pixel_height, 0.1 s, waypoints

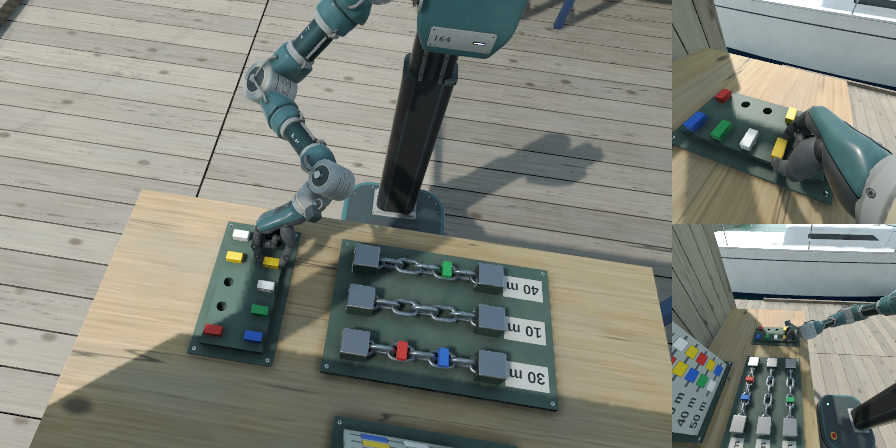R -92 948 487, -8 87 -50, -99 0 15, 16, tips 15 25 124, 15 68 125, 7 44 69, -10 40 61, -21 40 56. Base. Camera 986, 4 85 52, 100 -5 0

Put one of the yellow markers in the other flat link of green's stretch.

R271258038499499500486t501516496i502484495m500500498r500500498l500500499 B500500500
